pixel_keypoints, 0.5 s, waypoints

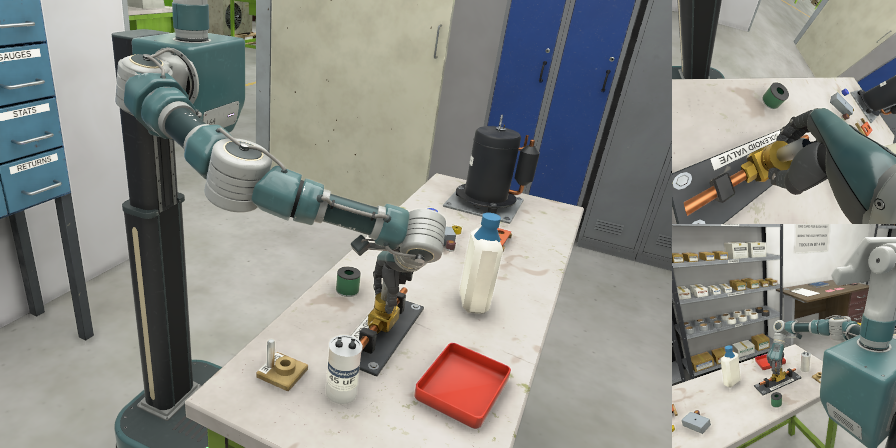R 99 147 1085, -7 89 44, -16 -45 88, 36, tips 15 20 124, 24 70 125, 5 70 125, -10 42 56, -22 42 51. Base. Camera 1525, 7 -89 -44

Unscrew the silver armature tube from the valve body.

R556530500556617510540604487t501518496i499488497m501489496r500500500l500500500 B500500500
